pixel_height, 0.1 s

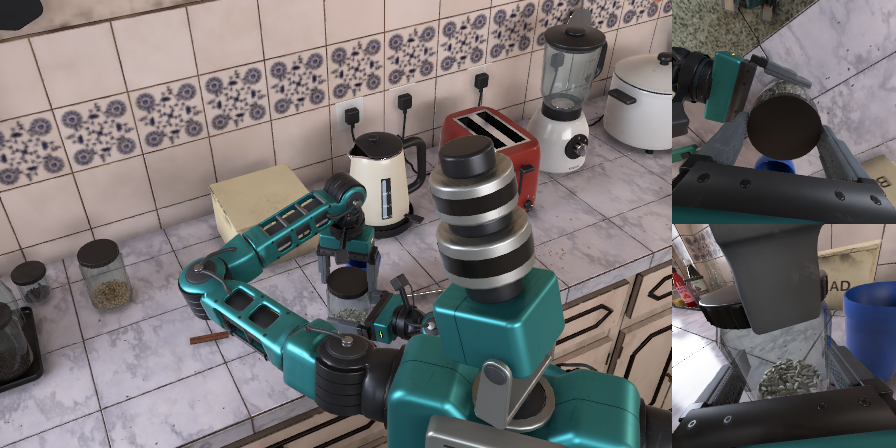R -21 1002 1014, -86 18 48, 49 1 87, 90. L -11 919 1012, 0 100 0, -96 0 29, 86. Camera 1060, -2 61 79, 100 4 0

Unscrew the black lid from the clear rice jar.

R345307059500501500490 L348278141501497500491
